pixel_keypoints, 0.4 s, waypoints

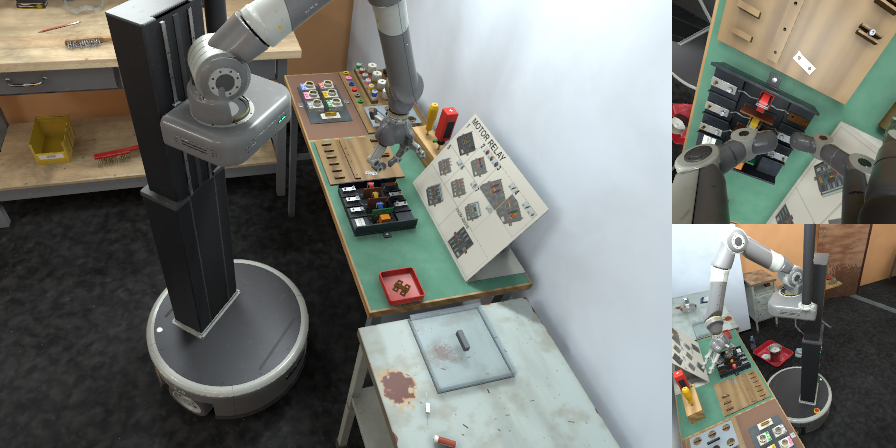R 157 -179 1535, -10 69 71, 79 -39 48, 13, tips 0 -19 158, 30 125 157, 0 17 160, -30 125 157. Base. Camera 1081, 9 -69 -72

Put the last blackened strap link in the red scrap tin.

R568359500554408502566406499t500500500i500500500m500500500r500500500 B500500500
